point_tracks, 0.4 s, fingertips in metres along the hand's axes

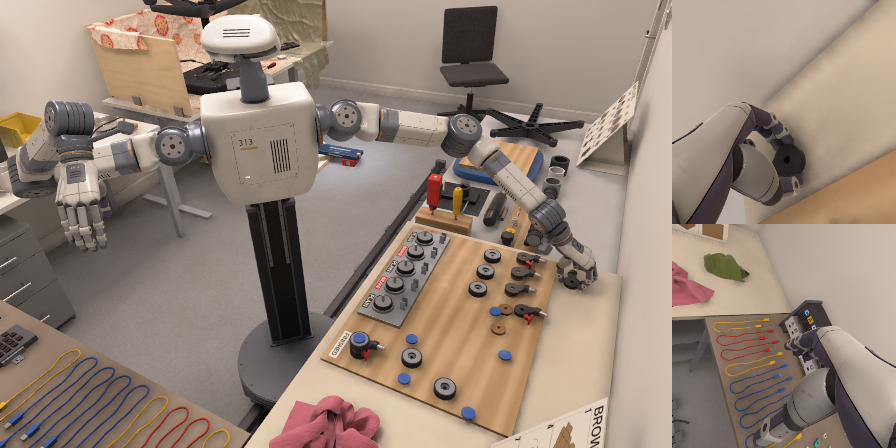R -474 7 972, 5 81 58, 25 55 -80, 96, tips 15 -12 123, 21 106 124, 4 106 125, -13 107 122, -28 104 102. L 664 161 1341, 10 76 64, -88 -24 42, 35, tips 15 -21 124, 24 -71 125, 6 -71 125, -10 -40 66, -22 -39 59. Base. Camera 959, -5 -81 -58
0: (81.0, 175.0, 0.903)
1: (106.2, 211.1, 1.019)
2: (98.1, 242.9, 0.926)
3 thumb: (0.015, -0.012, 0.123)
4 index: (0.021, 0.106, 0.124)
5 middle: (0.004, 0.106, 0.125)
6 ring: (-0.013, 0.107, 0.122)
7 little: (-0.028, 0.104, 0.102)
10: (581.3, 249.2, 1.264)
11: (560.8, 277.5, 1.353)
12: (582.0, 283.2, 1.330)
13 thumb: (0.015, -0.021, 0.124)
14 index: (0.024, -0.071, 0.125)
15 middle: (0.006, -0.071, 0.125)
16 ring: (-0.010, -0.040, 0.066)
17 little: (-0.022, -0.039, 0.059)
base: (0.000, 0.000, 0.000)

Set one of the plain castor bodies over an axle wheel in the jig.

0: (81.3, 174.9, 0.903)
1: (106.5, 211.0, 1.019)
2: (98.4, 242.8, 0.926)
10: (582.8, 245.1, 1.255)
11: (565.0, 274.5, 1.340)
12: (579.6, 278.6, 1.324)
13 thumb: (0.017, -0.042, 0.119)
14 index: (0.022, -0.058, 0.122)
15 middle: (0.006, -0.062, 0.122)
16 ring: (-0.010, -0.040, 0.061)
17 little: (-0.020, -0.040, 0.056)
